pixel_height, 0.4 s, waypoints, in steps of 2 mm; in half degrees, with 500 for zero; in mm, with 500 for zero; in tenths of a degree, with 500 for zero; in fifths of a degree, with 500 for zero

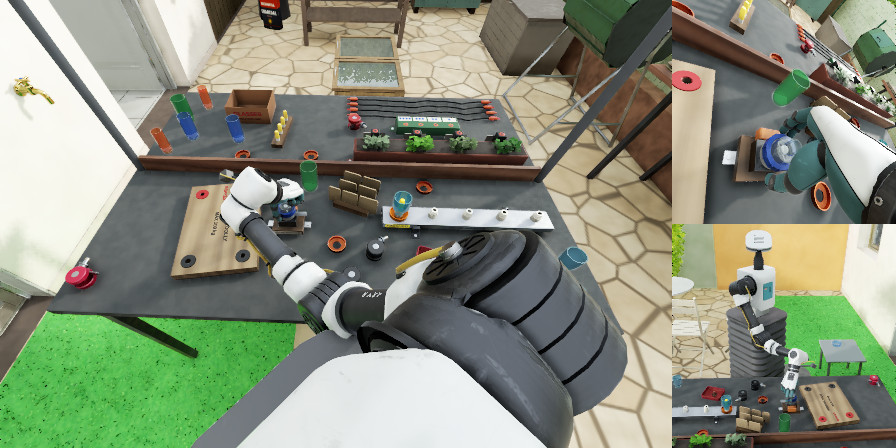R -146 647 522, 0 100 -1, 44 1 90, 63, tips 15 8 124, 23 85 125, 7 86 125, -10 40 63, -21 39 58. Base. Head -43 54. Camera 1530, 0 81 58, 100 0 0

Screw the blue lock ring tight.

R285207442500401500501t500500500i500500500m500500500r500500503l500500502 B500500500
